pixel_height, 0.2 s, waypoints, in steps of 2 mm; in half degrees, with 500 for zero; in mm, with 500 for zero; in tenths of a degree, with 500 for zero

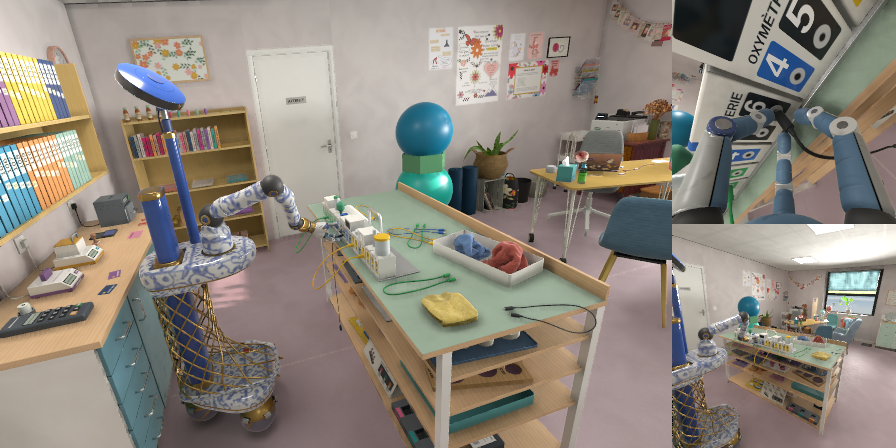R -48 755 1786, 85 46 27, -44 89 -14, 27, tips 0 -21 147, 19 11 147, -18 11 146. Base. Camera 1660, -3 36 93, 100 8 0

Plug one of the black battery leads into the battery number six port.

R338234453500500500501t500500500i500500500m500500500 B500500500
